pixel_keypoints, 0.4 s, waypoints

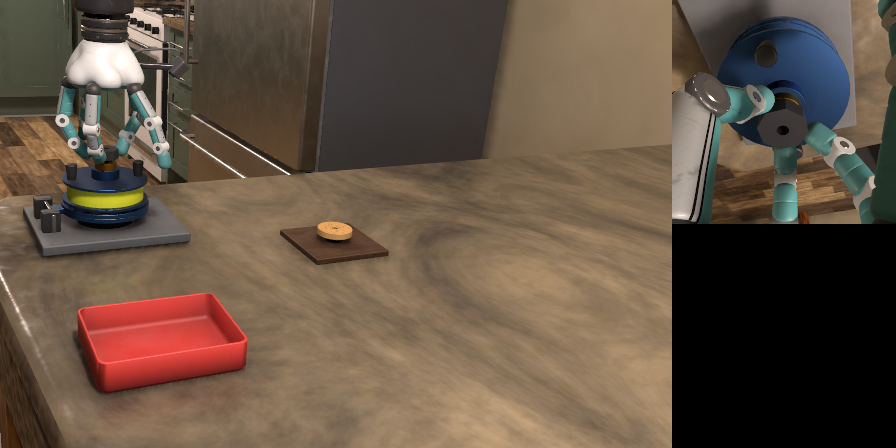R -320 -105 1063, -10 94 34, -61 21 -76, 32, tips 0 -25 147, 89 -29 145, 13 19 146, -13 20 146, -89 -29 145. Base. Camera 421, 10 -93 -34

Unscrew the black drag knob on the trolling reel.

R270256500292385495248387507t500497499i501500500m502503499r497503499l499500500 B500500500
